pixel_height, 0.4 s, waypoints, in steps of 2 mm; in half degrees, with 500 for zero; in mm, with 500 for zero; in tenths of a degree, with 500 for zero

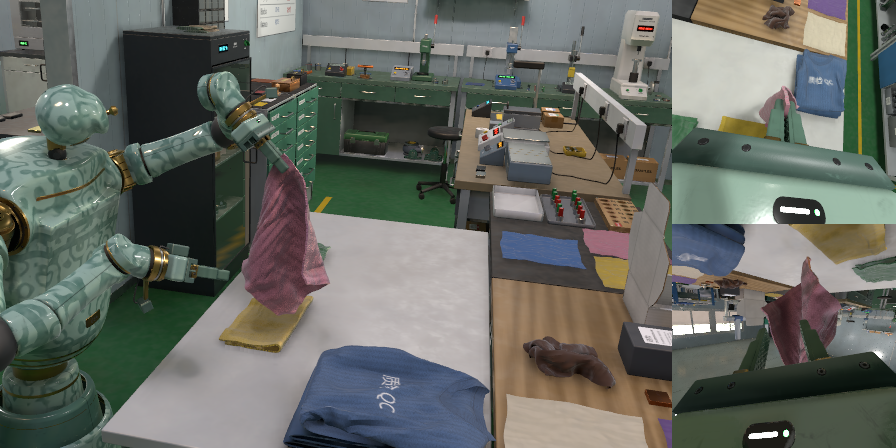R -218 567 1245, 81 33 49, -58 26 78, 43. L -96 368 1383, 69 71 -17, -23 -1 -97, 3. Base. Camera 1599, 2 34 94, 100 -5 0

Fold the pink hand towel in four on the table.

R219278515495496493497 L277167616500523500497 B500500500
